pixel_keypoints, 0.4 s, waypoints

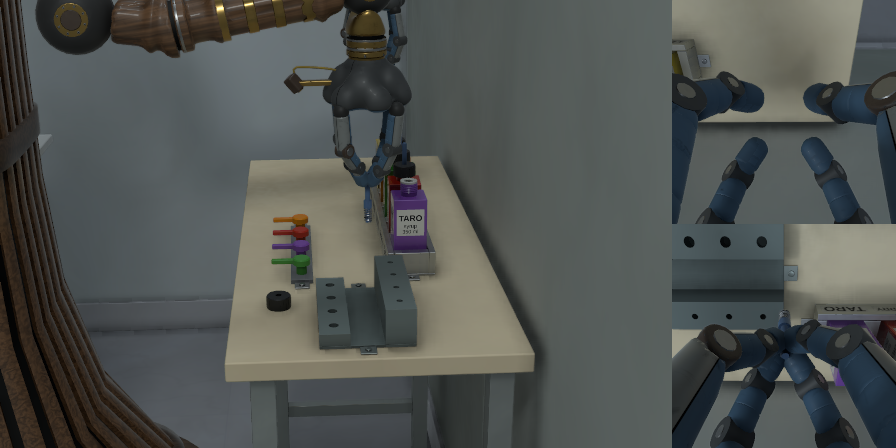R 48 -77 1585, 2 94 33, 68 -25 69, 2, tips 0 -10 179, 12 0 179, 0 12 179, -10 0 179. L 78 -342 2162, 1 94 34, -73 -22 64, 50, tips 0 35 178, 35 0 178, 0 -35 178, -35 1 178. Base. Camera 656, -1 -94 -34

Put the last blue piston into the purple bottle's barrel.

R572238546567351547574349544t500510494i484500491m500486491r516500490 L536169500523252501550258499t500500500i501500500m500500500r500500500 B500500500
